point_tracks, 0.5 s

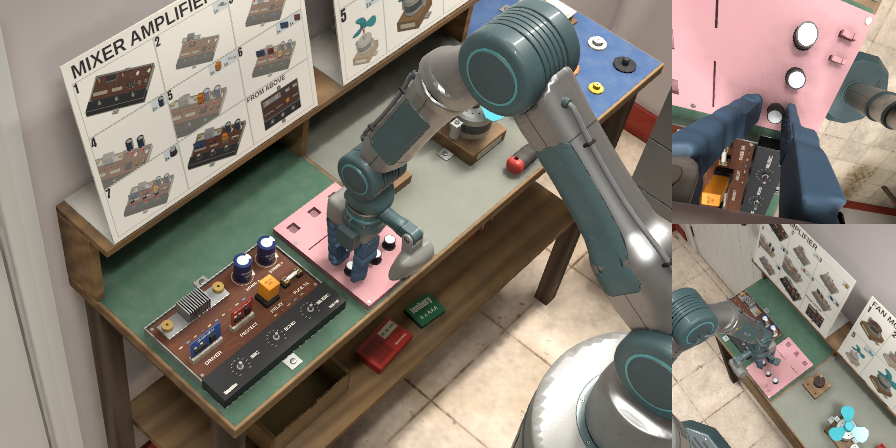R 33 74 1774, -7 63 77, 72 57 -39, 28. Base. Camera 1429, 8 -63 -77
0: (362.9, 221.9, 1.682)
1: (344.9, 260.6, 1.784)
2: (366.9, 278.1, 1.765)
base: (0.000, 0.000, 0.000)

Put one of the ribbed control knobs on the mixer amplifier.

0: (362.7, 222.1, 1.682)
1: (351.2, 265.8, 1.778)
2: (360.3, 273.1, 1.771)
